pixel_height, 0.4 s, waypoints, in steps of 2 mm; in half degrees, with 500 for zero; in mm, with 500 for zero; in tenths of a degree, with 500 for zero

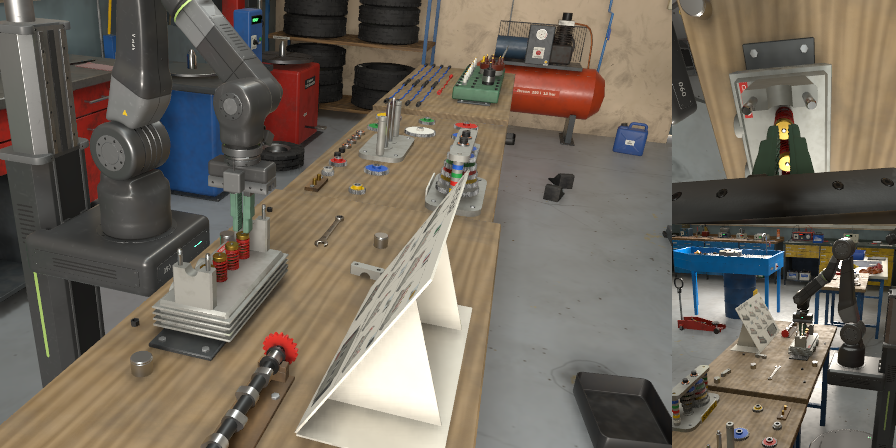R -146 455 1033, 0 100 0, 96 0 -28, 9. Base. Camera 1400, 2 40 92, 100 -5 0

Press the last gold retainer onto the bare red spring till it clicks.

R241233463500500500501 B500500500
